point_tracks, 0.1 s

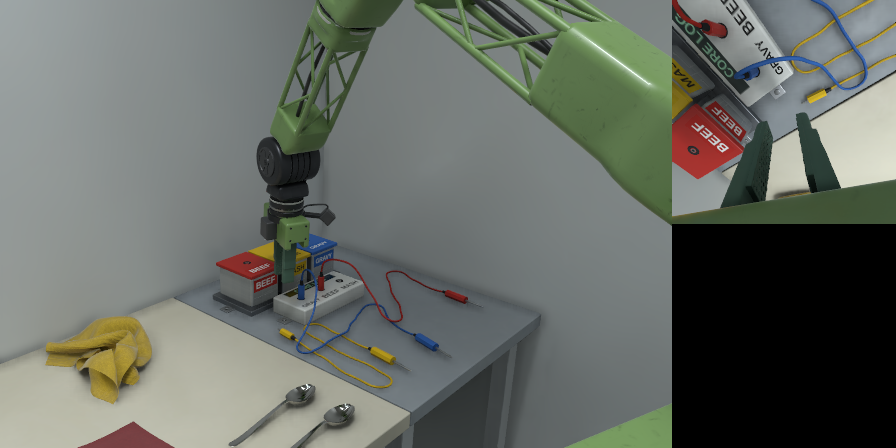R -100 104 1361, -6 92 40, 45 38 -81, 28. Base. Camera 662, 3 -94 -34
0: (284.9, 220.1, 1.313)
1: (278.0, 271.9, 1.380)
2: (287.7, 282.9, 1.342)
base: (0.000, 0.000, 0.000)

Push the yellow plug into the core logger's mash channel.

0: (292.9, 219.9, 1.311)
1: (278.6, 271.2, 1.375)
2: (286.3, 283.6, 1.333)
